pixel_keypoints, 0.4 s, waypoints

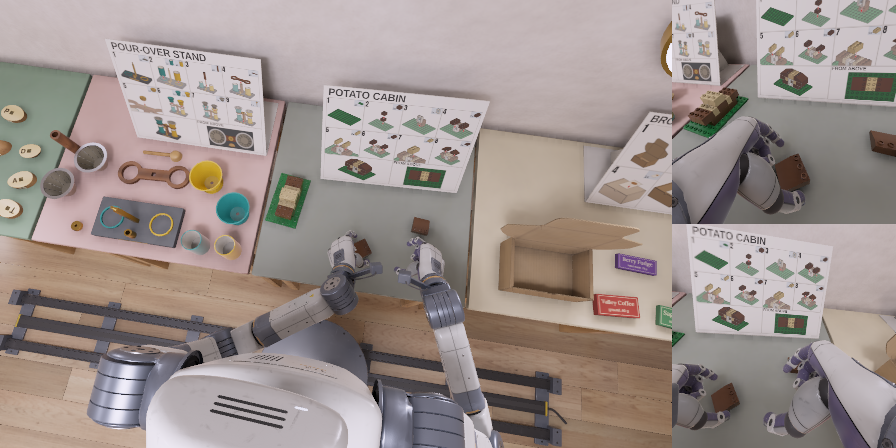R 177 84 982, -41 3 91, 46 -86 23, 40, tips 15 9 124, 15 84 125, 6 44 74, -10 40 66, -21 39 59. L 68 70 1069, 46 3 89, 40 88 -24, 45, tips 15 -6 124, 15 -88 125, 6 -43 74, -10 -40 66, -22 -39 59. Base. Camera 1904, 0 -27 -96

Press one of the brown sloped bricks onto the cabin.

R597551500561564499573530501t500500500m500500499r500501499l500500500 L504536530527548528518522526t500495500i500505500m500500500r500499499l500499498 B500499500
